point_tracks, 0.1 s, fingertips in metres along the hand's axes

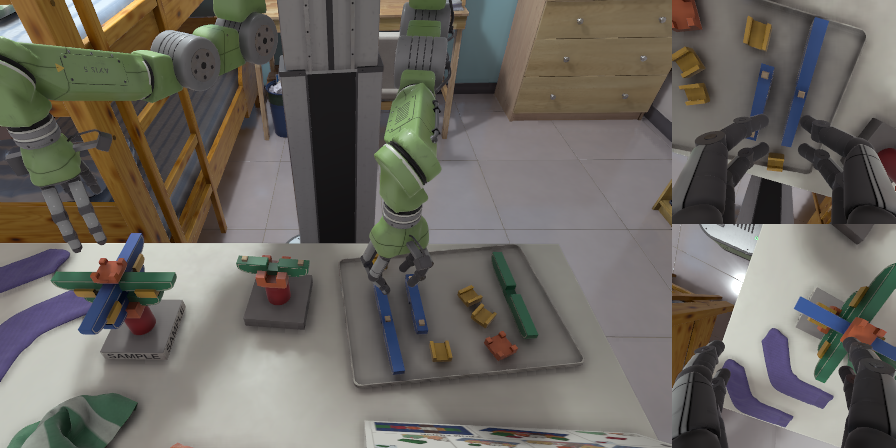R -433 -18 707, 3 73 69, 44 61 -66, 126, tips 18 -74 147, 18 74 147, -18 74 147, -18 -74 147. L 108 96 747, 3 72 69, -95 23 -20, 34, tips 18 25 147, 18 -25 146, -18 -25 147, -18 25 147. Base. Camera 688, -3 -73 -69
0: (49.4, 154.5, 0.625)
1: (83.3, 189.5, 0.756)
2: (86.5, 239.5, 0.659)
3 thumb: (0.018, -0.074, 0.147)
4 index: (0.018, 0.074, 0.147)
5 middle: (-0.018, 0.074, 0.147)
6 ring: (-0.018, -0.074, 0.147)
10: (399.1, 228.9, 0.664)
11: (380.3, 279.6, 0.741)
12: (407.5, 272.1, 0.752)
13 thumb: (0.018, 0.025, 0.147)
14 index: (0.018, -0.025, 0.146)
15 middle: (-0.018, -0.025, 0.147)
16 ring: (-0.018, 0.025, 0.147)
base: (0.000, 0.000, 0.000)

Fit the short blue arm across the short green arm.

0: (49.3, 154.6, 0.625)
1: (83.1, 189.6, 0.756)
2: (86.4, 239.7, 0.659)
10: (411.8, 236.9, 0.676)
11: (391.1, 284.3, 0.756)
12: (419.1, 280.7, 0.761)
14 index: (0.018, -0.025, 0.147)
